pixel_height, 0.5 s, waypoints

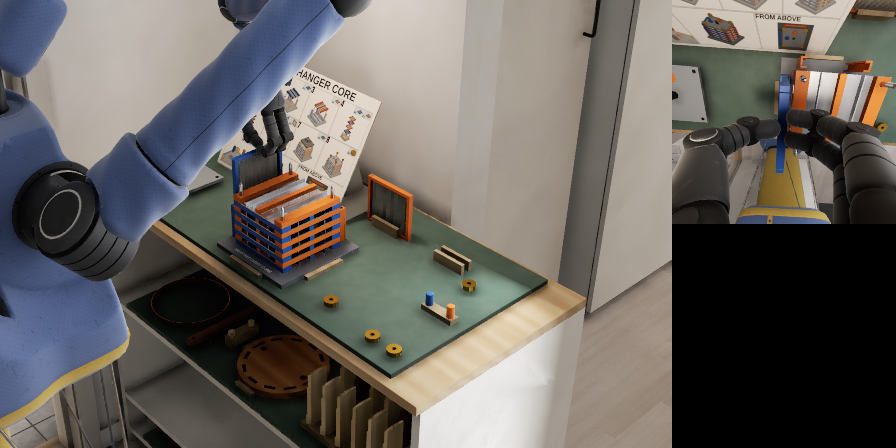R -153 1035 1995, -1 100 0, 67 1 -74, 5, tips 0 -16 159, 15 11 160, -15 11 160. Camera 1247, 0 52 85, 100 0 0

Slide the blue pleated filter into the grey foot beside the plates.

R262162180500500500495t500504497i500497499m500497499
